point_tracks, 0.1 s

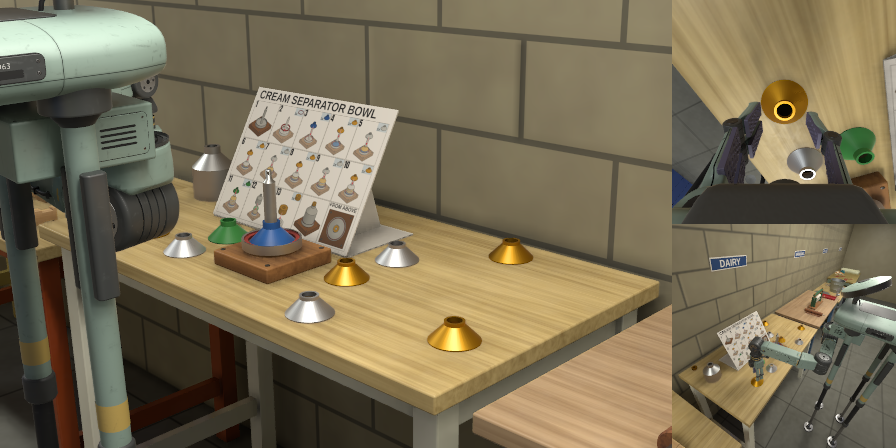R -394 -54 2063, 3 95 30, 95 -12 29, 58. Base. Camera 645, -3 -95 -31
0: (140.3, 140.7, 2.027)
1: (126.6, 199.3, 2.052)
2: (164.1, 195.0, 2.075)
base: (0.000, 0.000, 0.000)

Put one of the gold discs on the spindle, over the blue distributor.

0: (141.6, 143.6, 2.029)
1: (129.8, 201.7, 2.055)
2: (162.5, 198.2, 2.075)
